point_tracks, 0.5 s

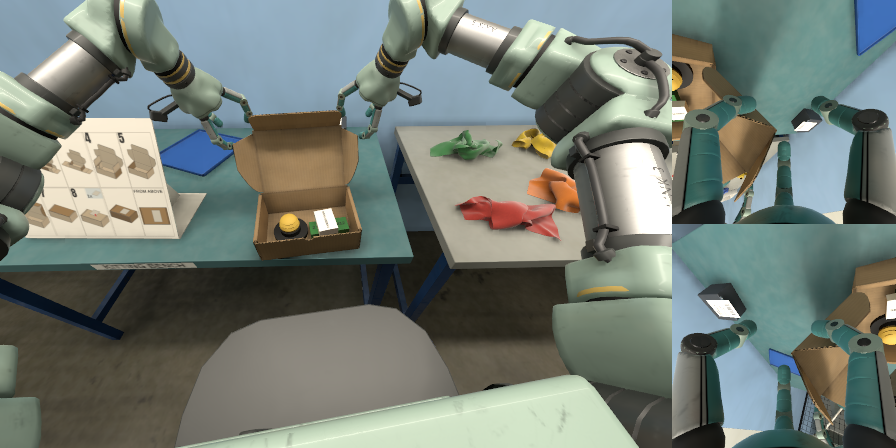R 59 -270 578, -29 26 92, -69 61 -39, 70, tips 0 -43 147, 37 21 147, -37 22 147. L -256 -235 548, 15 21 97, -87 -43 23, 71, tips 0 43 147, 38 -22 147, -38 -21 146. Base. Head -8 48. Camera 490, 0 -67 -75
0: (379.8, 78.4, 0.467)
1: (368.8, 110.9, 0.595)
2: (346.0, 125.8, 0.560)
3: (0.000, -0.043, 0.147)
4: (0.037, 0.021, 0.147)
5: (-0.037, 0.022, 0.147)
10: (192.8, 88.1, 0.432)
11: (216.5, 120.9, 0.558)
12: (244.7, 133.3, 0.537)
13: (0.000, 0.043, 0.147)
14: (0.038, -0.022, 0.147)
15: (-0.038, -0.021, 0.146)
base: (0.000, 0.000, 0.000)
head: (-0.144, 0.838)

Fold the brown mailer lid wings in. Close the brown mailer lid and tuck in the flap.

0: (355.9, 79.2, 0.463)
1: (350.7, 114.0, 0.591)
2: (328.1, 130.2, 0.553)
4: (0.038, 0.022, 0.147)
5: (-0.037, 0.021, 0.147)
10: (221.1, 85.4, 0.439)
11: (238.5, 120.7, 0.565)
12: (265.4, 134.3, 0.540)
14: (0.037, -0.022, 0.147)
15: (-0.038, -0.022, 0.146)
